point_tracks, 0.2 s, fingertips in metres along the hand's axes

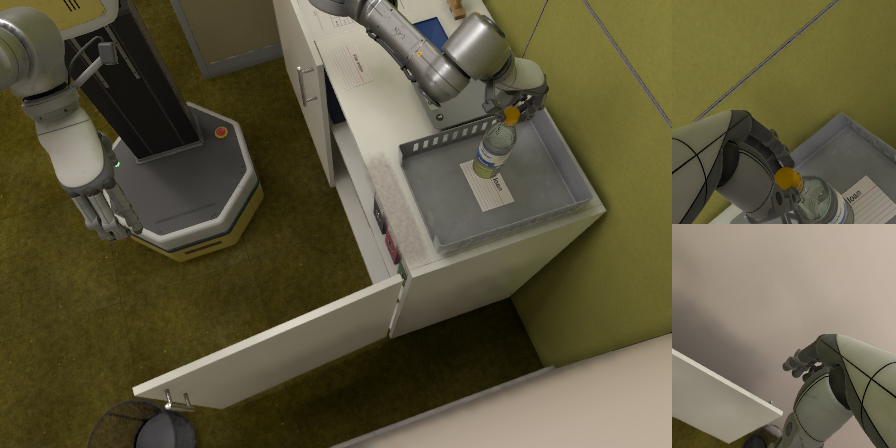R -316 -47 762, 4 37 93, 32 88 -36, 104, tips 9 -10 133, 25 112 135, 7 113 135, -11 113 131. L 333 -208 977, 5 37 93, -97 23 -4, 23, tips 16 -34 133, 25 -71 135, 6 -74 135, -11 -67 131. Camera 1867, -4 -37 -93
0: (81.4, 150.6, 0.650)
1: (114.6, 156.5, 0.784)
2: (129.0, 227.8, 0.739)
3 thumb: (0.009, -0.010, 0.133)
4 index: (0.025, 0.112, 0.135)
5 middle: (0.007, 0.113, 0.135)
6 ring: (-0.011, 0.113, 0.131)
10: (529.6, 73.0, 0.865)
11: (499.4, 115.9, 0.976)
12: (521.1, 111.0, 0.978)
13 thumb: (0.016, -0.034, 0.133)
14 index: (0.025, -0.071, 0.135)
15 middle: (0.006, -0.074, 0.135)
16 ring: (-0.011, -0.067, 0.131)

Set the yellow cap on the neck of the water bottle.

0: (81.4, 150.5, 0.650)
1: (114.7, 156.5, 0.784)
2: (129.1, 227.8, 0.739)
10: (529.6, 73.7, 0.867)
11: (502.6, 115.6, 0.978)
12: (517.4, 112.3, 0.980)
13 thumb: (0.016, -0.035, 0.133)
14 index: (0.025, -0.070, 0.135)
